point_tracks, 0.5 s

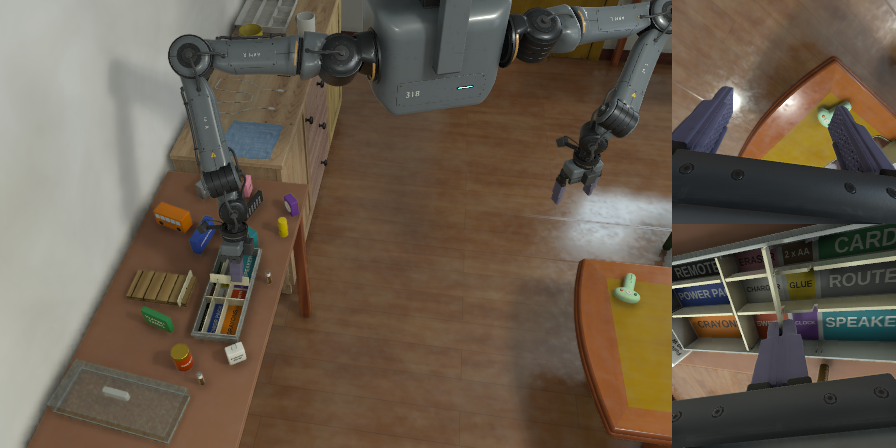R -259 137 1568, -3 86 51, 11 -50 86, 1. L 676 -86 1715, 2 67 74, 95 -25 21, 94. Base. Camera 1974, -2 -67 -74
0: (233.5, 236.3, 1.507)
1: (235.1, 277.6, 1.559)
2: (237.2, 272.9, 1.577)
10: (583.2, 161.7, 1.626)
11: (588.2, 188.1, 1.727)
12: (553.8, 197.8, 1.703)
base: (0.000, 0.000, 0.000)

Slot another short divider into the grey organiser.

0: (234.8, 232.9, 1.533)
1: (236.0, 276.3, 1.571)
2: (238.2, 272.7, 1.589)
10: (583.4, 161.6, 1.626)
11: (588.3, 188.1, 1.727)
12: (553.9, 197.8, 1.703)
